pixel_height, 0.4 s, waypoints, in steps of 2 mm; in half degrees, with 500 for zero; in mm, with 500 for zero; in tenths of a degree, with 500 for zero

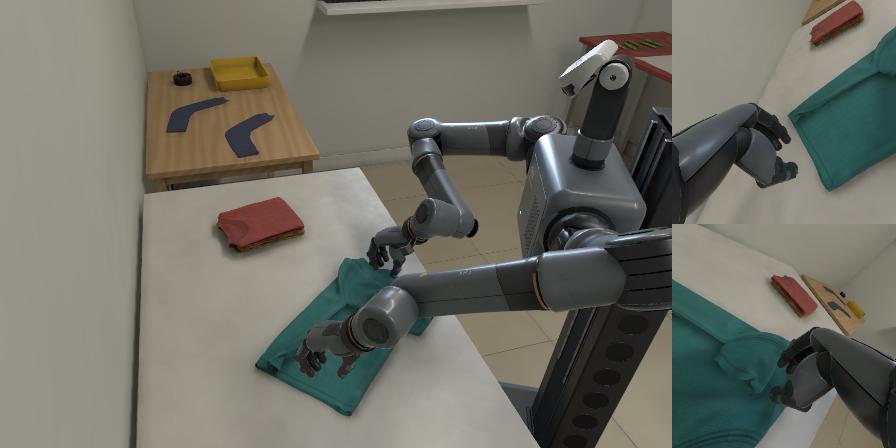R 134 816 967, 0 100 1, -73 0 69, 30, tips 17 24 123, 26 70 124, 6 70 125, -15 70 121. L 4 765 627, -1 100 0, 86 1 -51, 29, tips 17 -24 123, 26 -70 124, 6 -70 124, -15 -70 121. Base. Camera 1671, 1 58 81, 100 -2 0

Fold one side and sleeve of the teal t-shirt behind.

R381281413500513500501t500499500i500500500r500500500 L330365453500500500501t500501500i500499500r500500500 B500500500
